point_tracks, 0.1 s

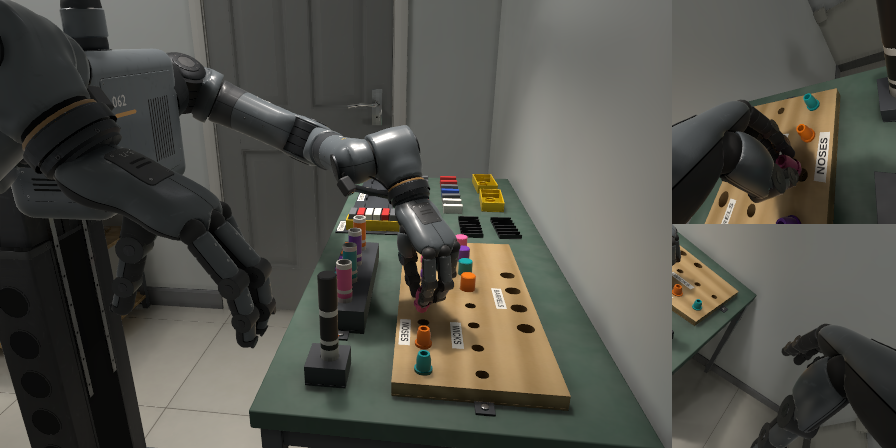R -118 65 410, 3 94 34, 99 3 -17, 96, tips 17 -13 122, 29 106 123, 6 107 125, -18 107 121. L 128 102 763, 2 94 33, -47 -28 84, 9, tips 17 -35 123, 25 -62 125, 6 -59 124, -13 -40 63. Base. Camera 412, -3 -94 -34
0: (168.2, 157.5, 0.369)
1: (123.0, 299.2, 0.420)
2: (257.8, 308.1, 0.401)
3: (0.017, -0.013, 0.122)
4: (0.029, 0.106, 0.123)
5: (0.006, 0.107, 0.125)
6: (-0.018, 0.107, 0.121)
10: (423.2, 215.4, 0.723)
11: (414.6, 287.5, 0.775)
12: (426.3, 295.1, 0.750)
13: (0.017, -0.035, 0.123)
14: (0.025, -0.062, 0.125)
15: (0.006, -0.059, 0.124)
16: (-0.013, -0.040, 0.063)
base: (0.000, 0.000, 0.000)

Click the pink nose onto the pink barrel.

0: (168.0, 157.3, 0.369)
1: (122.9, 299.1, 0.420)
2: (257.6, 307.8, 0.401)
10: (410.0, 191.6, 0.718)
11: (404.0, 266.7, 0.766)
12: (411.8, 271.5, 0.750)
13: (0.018, -0.050, 0.118)
14: (0.024, -0.054, 0.122)
15: (0.006, -0.050, 0.121)
16: (-0.013, -0.040, 0.060)
